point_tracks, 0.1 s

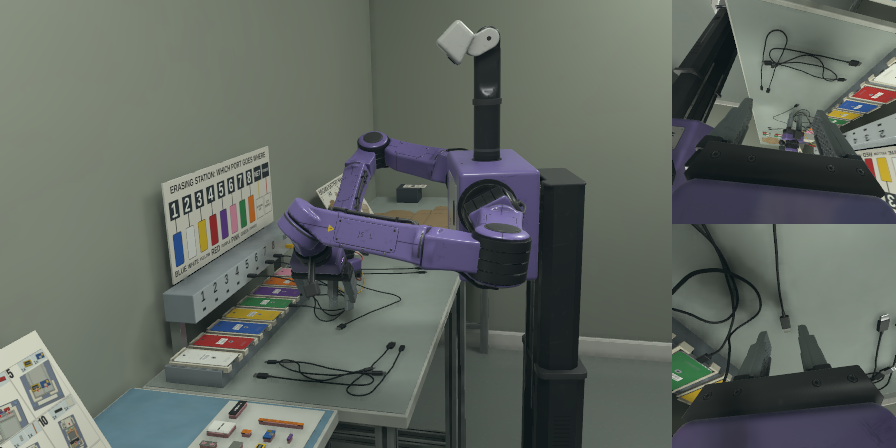R 14 208 1751, -1 99 16, 82 10 -57, 40. L -12 135 1323, 21 65 73, -96 -3 30, 84. Base. Camera 691, -5 -97 -24
0: (340.7, 257.6, 1.732)
1: (330.9, 300.7, 1.768)
2: (349.6, 304.5, 1.734)
10: (314.9, 253.9, 1.235)
11: (304.0, 290.0, 1.338)
12: (354.2, 293.0, 1.308)
base: (0.000, 0.000, 0.000)

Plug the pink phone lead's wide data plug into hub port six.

0: (342.0, 267.4, 1.738)
1: (332.7, 310.3, 1.772)
2: (350.3, 313.9, 1.741)
10: (314.9, 253.9, 1.236)
11: (304.1, 290.0, 1.338)
12: (354.2, 293.0, 1.308)
